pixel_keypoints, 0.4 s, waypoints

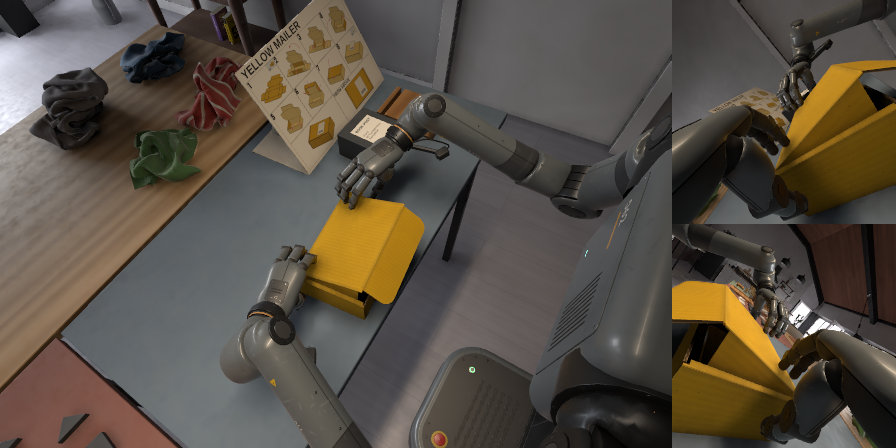R 58 -58 892, -33 74 58, -71 21 -67, 60, tips 16 9 124, 27 86 124, 6 85 125, -16 85 121. L -64 108 801, 18 4 98, -17 99 -1, 61, tips 17 -8 124, 27 -85 125, 6 -85 125, -16 -85 121. Base. Camera 794, -10 -55 -83

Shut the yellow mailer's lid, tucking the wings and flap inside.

R542401489531464488510473492t500500500i500497501m500500500r500500500 L455574512469594510475540510t500500500i500502500m500500500r500500500 B500500500
